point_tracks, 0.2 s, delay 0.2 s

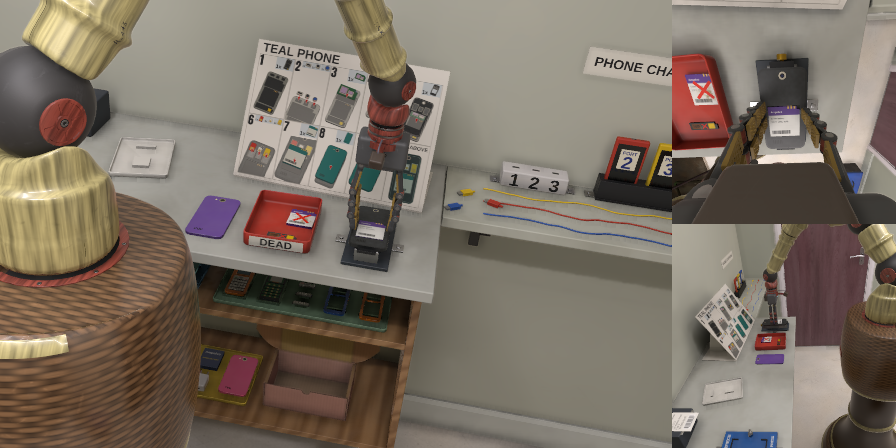R 72 -11 1474, -9 84 54, 98 17 -9, 59. Base. Camera 831, 9 -84 -53
0: (380.0, 162.2, 1.409)
1: (352.0, 213.6, 1.477)
2: (392.5, 220.5, 1.470)
base: (0.000, 0.000, 0.000)

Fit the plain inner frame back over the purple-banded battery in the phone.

0: (376.5, 162.5, 1.410)
1: (341.7, 212.7, 1.480)
2: (396.8, 221.8, 1.470)
